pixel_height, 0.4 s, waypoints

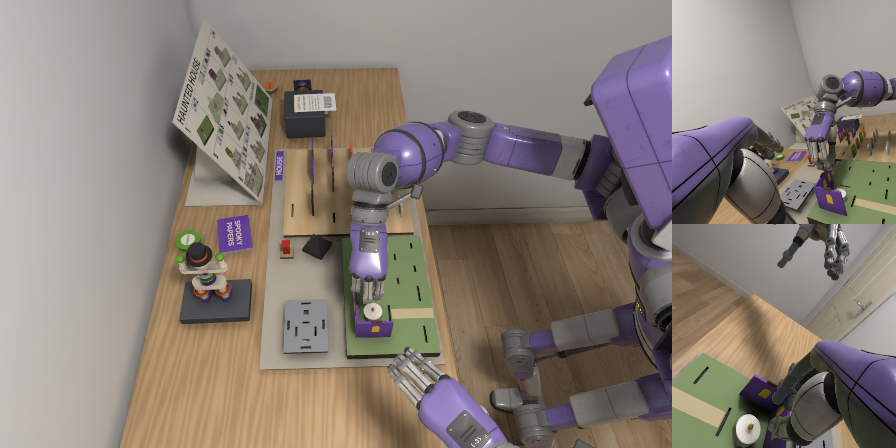R 68 765 456, -1 100 -6, -8 -6 -100, 14, tips 15 32 125, 23 61 125, 6 61 125, -10 40 66. L 141 657 231, -10 82 57, 68 47 -56, 96, tips 15 12 123, 21 -106 124, 4 -106 125, -13 -107 122. Base. Camera 887, 0 78 62, 100 0 0

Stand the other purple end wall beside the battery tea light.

R355220127500558500501t500501500i500500500m500500500r500500500 L435386230 B500500500
